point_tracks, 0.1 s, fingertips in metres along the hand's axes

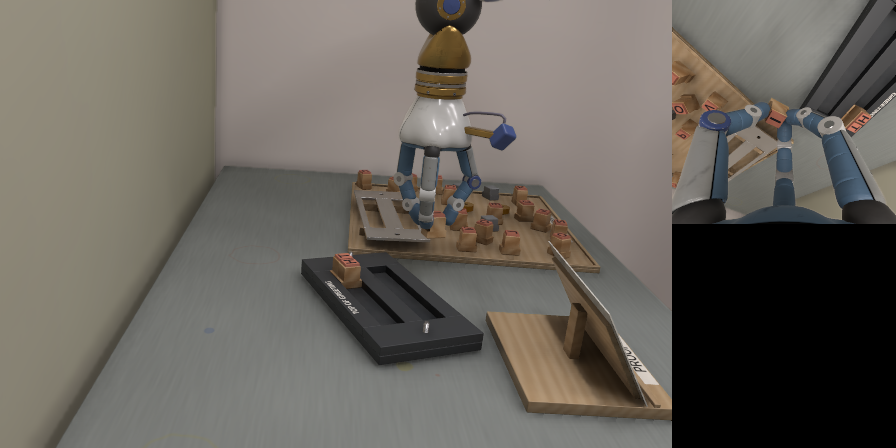R 114 -11 883, -5 95 32, -95 5 -31, 14, tips 0 -26 146, 8 5 146, -8 5 146. Base. Camera 347, 6 -94 -32
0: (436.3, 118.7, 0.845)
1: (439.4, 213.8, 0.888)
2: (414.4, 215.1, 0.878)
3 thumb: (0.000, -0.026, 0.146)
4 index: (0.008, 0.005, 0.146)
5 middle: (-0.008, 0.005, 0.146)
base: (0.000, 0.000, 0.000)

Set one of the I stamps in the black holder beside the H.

0: (403.2, 123.6, 0.802)
1: (401.9, 223.7, 0.843)
2: (386.4, 224.6, 0.836)
3 thumb: (0.000, -0.019, 0.143)
4 index: (0.005, 0.001, 0.144)
5 middle: (-0.006, 0.000, 0.144)
